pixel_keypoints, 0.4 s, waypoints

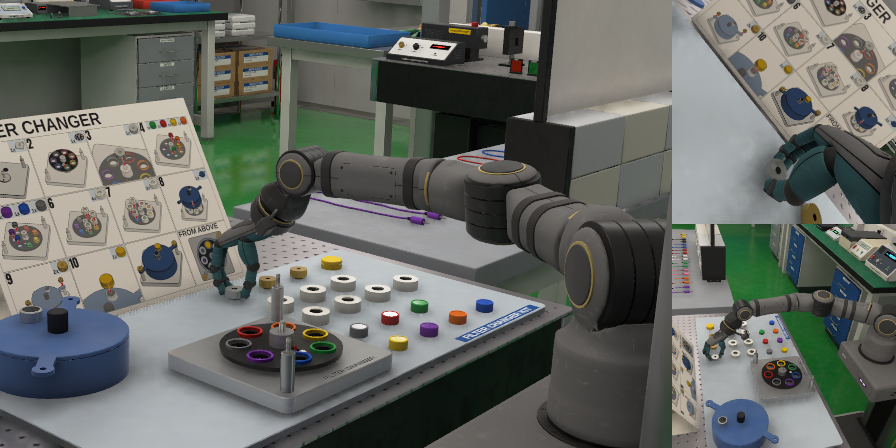R -145 93 1612, -4 96 26, -84 -18 51, 21, tips 13 22 104, 20 56 105, 5 55 105. Base. Camera 537, 4 -97 -26

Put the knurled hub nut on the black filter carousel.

R401469499406591502392586497t501510497i499493498m500495498 B500501500
